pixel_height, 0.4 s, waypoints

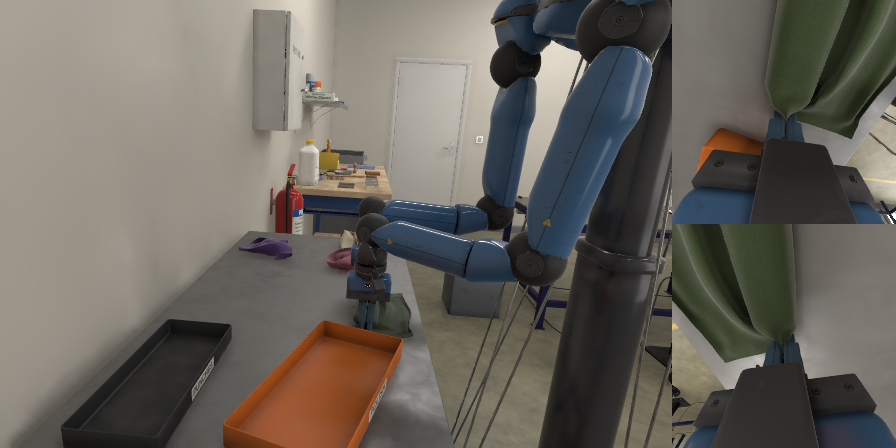R 108 454 1081, 0 100 1, -100 0 8, 7. L 91 454 873, 0 100 0, 100 0 -8, 6. Base. Camera 469, 1 24 97, 100 -5 0

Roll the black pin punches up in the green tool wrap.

R365288016500500500498 L364324016500500500496 B500500500
